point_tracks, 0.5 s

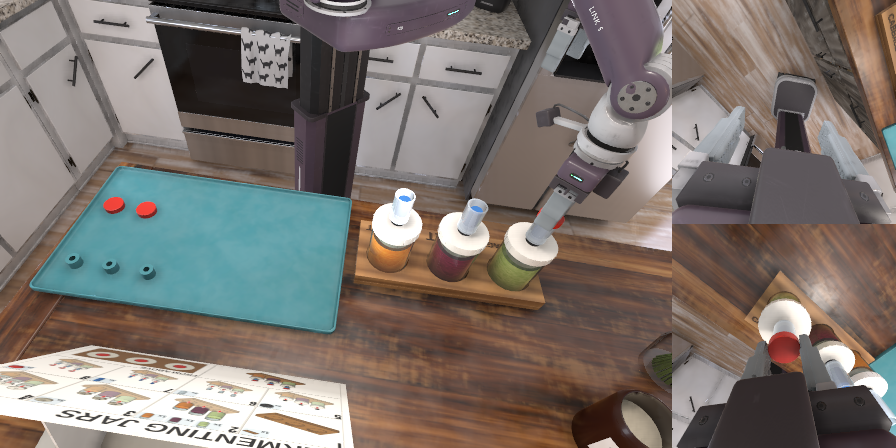R 353 -17 623, -7 65 76, -72 49 -48, 39. L 466 -342 783, -8 64 76, -77 45 -45, 94. Base. Camera 641, 8 -64 -76
0: (594.9, 155.0, 0.532)
1: (559.8, 204.2, 0.637)
2: (543.7, 221.4, 0.608)
10: (597.7, -8.6, 0.691)
11: (548.0, 63.2, 0.757)
12: (576.0, 49.3, 0.809)
base: (0.000, 0.000, 0.000)

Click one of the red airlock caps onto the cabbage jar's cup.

0: (590.5, 158.5, 0.538)
1: (555.6, 208.1, 0.641)
2: (541.9, 222.7, 0.616)
10: (597.6, -8.6, 0.692)
11: (548.0, 63.2, 0.757)
12: (576.0, 49.3, 0.809)
